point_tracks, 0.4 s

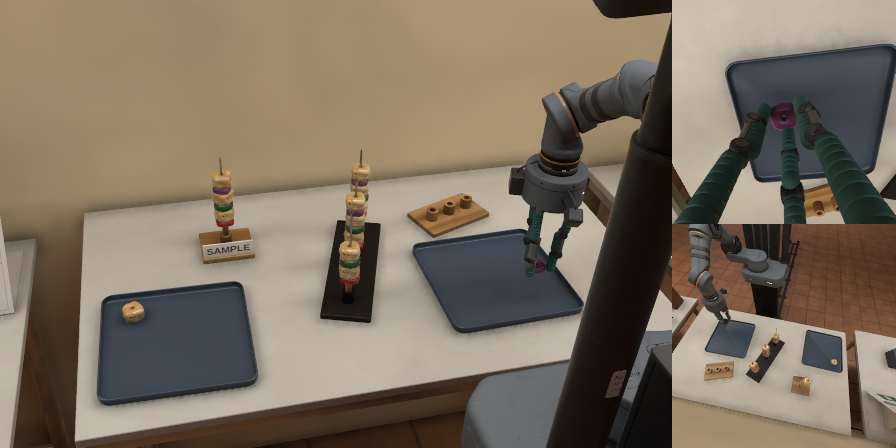R 355 68 1381, -2 81 58, -63 44 -64, 33. Base. Camera 939, 2 -81 -58
0: (548.0, 205.3, 1.311)
1: (542.8, 254.3, 1.398)
2: (528.7, 268.5, 1.364)
base: (0.000, 0.000, 0.000)

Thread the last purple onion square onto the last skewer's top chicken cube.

0: (498.4, 179.2, 1.277)
1: (497.3, 232.7, 1.360)
2: (480.0, 243.7, 1.333)
